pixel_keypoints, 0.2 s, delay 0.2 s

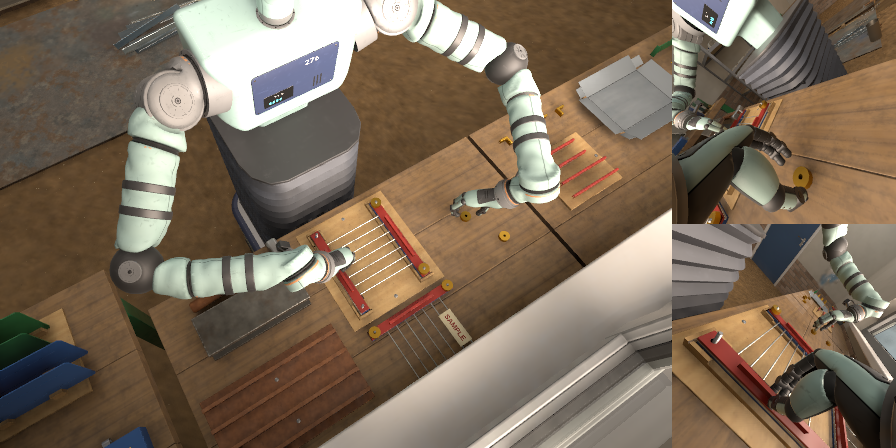R 8 101 1024, 1 42 91, 86 -47 21, 1, tips 13 31 104, 20 44 105, 6 44 104. L 320 -30 1085, 0 42 91, 100 6 -3, 38, tips 12 -14 104, 20 -65 105, 5 -64 106. Base. Camera 1001, 0 -43 -90

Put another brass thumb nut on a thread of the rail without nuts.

R502535502500567502505562501t502519492i497490496m498492496 L644446509642484508616482508t500500500i500500500m500500500 B500500500
